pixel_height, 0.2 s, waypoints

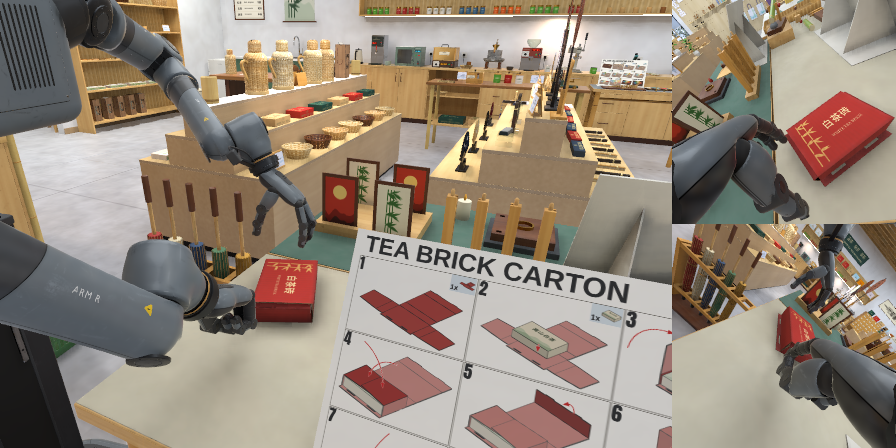R -158 440 533, 11 99 3, 34 -7 94, 0, tips 35 77 94, 29 110 121, 6 40 65, -13 38 60. L -113 387 822, -18 97 -15, -98 -16 12, 83, tips 17 3 123, 28 -96 125, 6 -97 124, -17 -96 121. Base. Camera 473, 1 40 92, 100 -1 0

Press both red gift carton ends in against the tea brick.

R250338040493501511500t500500500i500501500m500500500r500500500 L271237066496502498499t500500500i500501500m500501500r500501500 B500500500
